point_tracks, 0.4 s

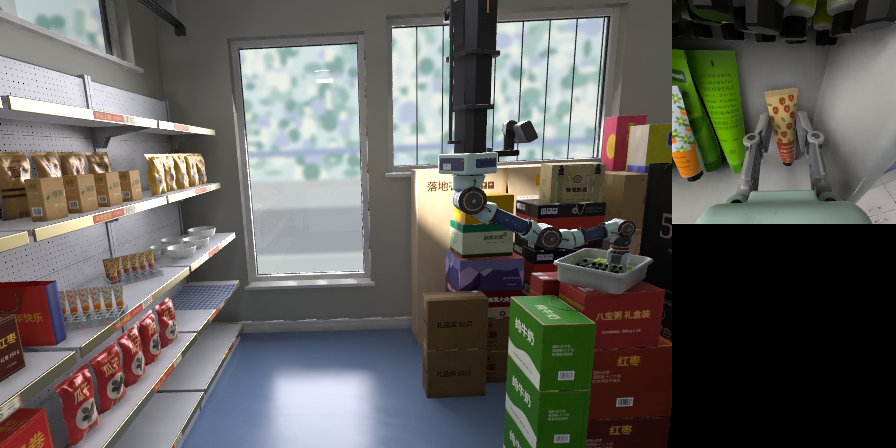R 1173 245 1596, 2 99 16, 67 11 -74, 31. Base. Camera 1517, -4 -98 -19
0: (617.6, 253.5, 1.577)
1: (607.4, 280.1, 1.615)
2: (622.2, 282.8, 1.578)
base: (0.000, 0.000, 0.000)

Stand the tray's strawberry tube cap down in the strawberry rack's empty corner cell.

0: (615.9, 242.8, 1.568)
1: (613.1, 270.4, 1.596)
2: (619.4, 271.0, 1.579)
